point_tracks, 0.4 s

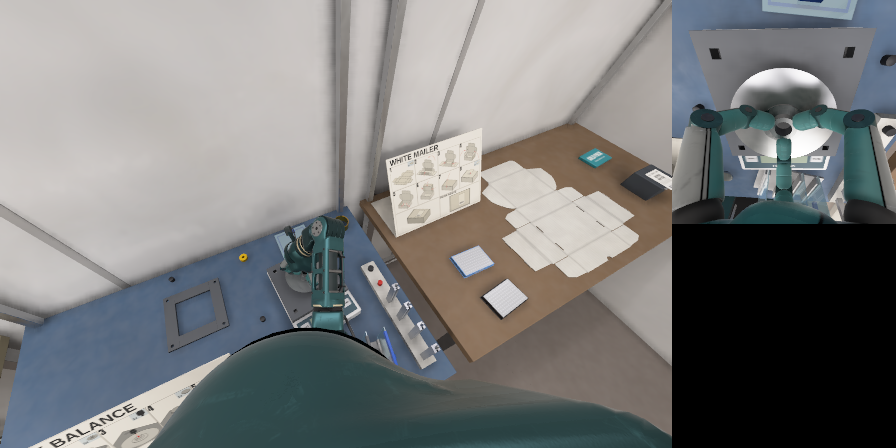R -94 152 809, -2 59 81, 100 0 2, 24, tips 0 -21 136, 17 10 136, -17 10 135. Base. Camera 839, 0 -59 -81
0: (301.3, 253.0, 0.712)
1: (297.6, 272.3, 0.809)
2: (311.8, 272.2, 0.810)
3: (0.000, -0.021, 0.136)
4: (0.017, 0.010, 0.136)
5: (-0.017, 0.010, 0.135)
base: (0.000, 0.000, 0.000)

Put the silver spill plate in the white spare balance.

0: (301.3, 254.7, 0.716)
1: (300.0, 273.6, 0.813)
2: (309.4, 273.5, 0.814)
3: (0.000, -0.010, 0.129)
4: (0.002, 0.001, 0.124)
5: (-0.002, 0.002, 0.125)
